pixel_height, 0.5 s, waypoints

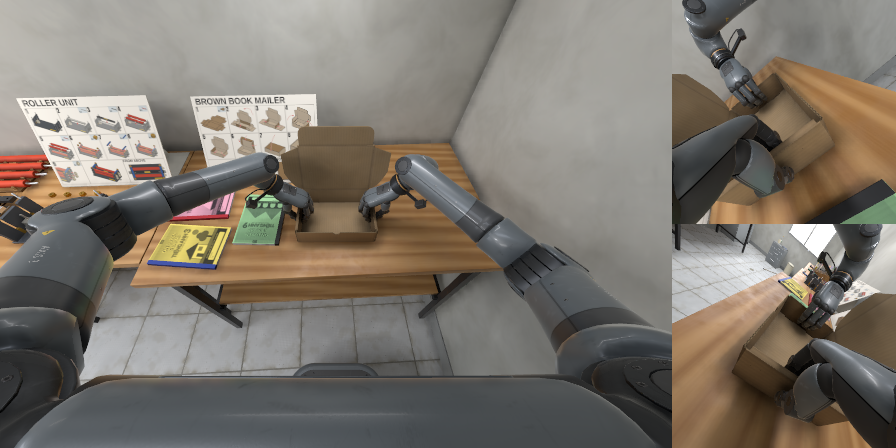R 124 615 468, 0 100 -1, -100 0 5, 3, tips 16 39 122, 25 58 124, 6 60 123, -14 61 120. L -121 617 467, 0 100 -1, -100 0 -1, 3, tips 17 -38 122, 25 -58 124, 6 -58 123, -14 -59 118. Base. Head 0 54. Camera 647, 0 81 58, 100 0 0

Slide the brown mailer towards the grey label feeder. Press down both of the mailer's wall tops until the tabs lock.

R372217035501500500497t504525488i499484493m500492497r500496498 L299217033501500500497t504476490i499515494m500509495r499502499 B498500500
